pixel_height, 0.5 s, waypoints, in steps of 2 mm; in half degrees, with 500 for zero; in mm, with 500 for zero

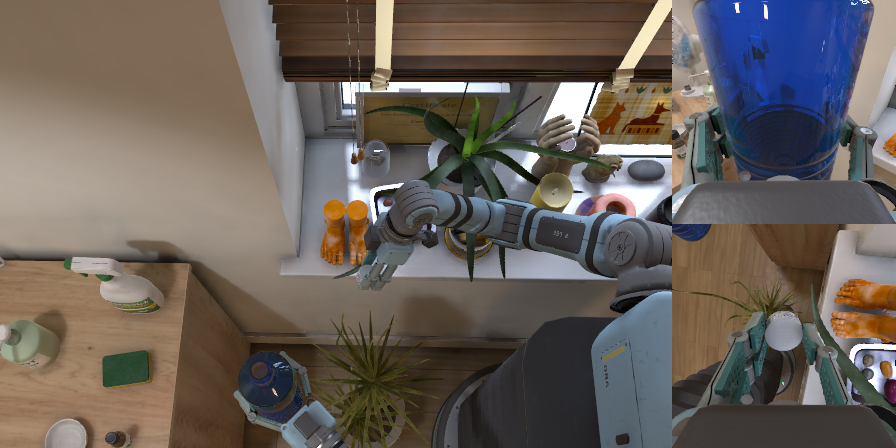R 8 1246 389, -33 92 -22, -13 19 97, 39. L -185 1206 184, -69 0 72, 72 3 69, 89. Camera 2316, -4 93 37, 100 5 0

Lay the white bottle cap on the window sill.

R412256488500589465461 L263377557502499497490
